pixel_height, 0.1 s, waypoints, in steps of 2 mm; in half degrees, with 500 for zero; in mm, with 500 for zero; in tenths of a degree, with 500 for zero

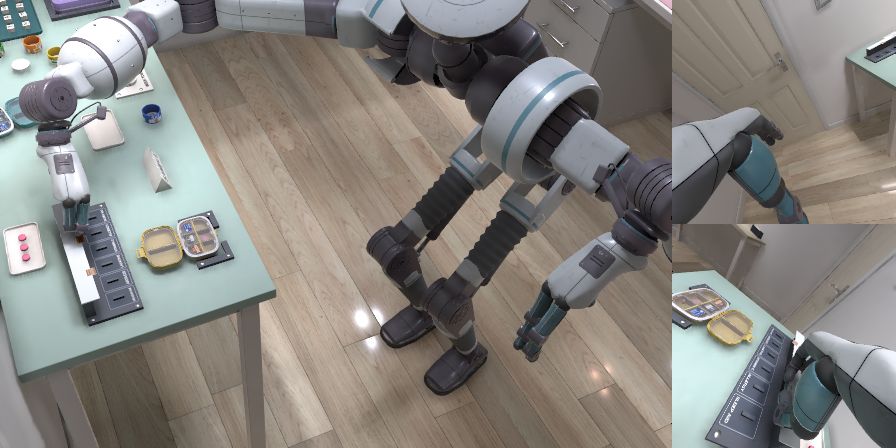R -472 1215 1068, -10 99 -11, 36 -7 -93, 6, tips 24 39 133, 26 78 135, 9 54 93. L 379 979 693, 0 100 0, 79 0 62, 119, tips 21 14 152, 30 -130 154, 6 -130 154. Base. Camera 2066, 3 74 67, 100 -4 0

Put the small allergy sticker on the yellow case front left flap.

R076223426501500499494t500505500i500496500m500500500 B500500500
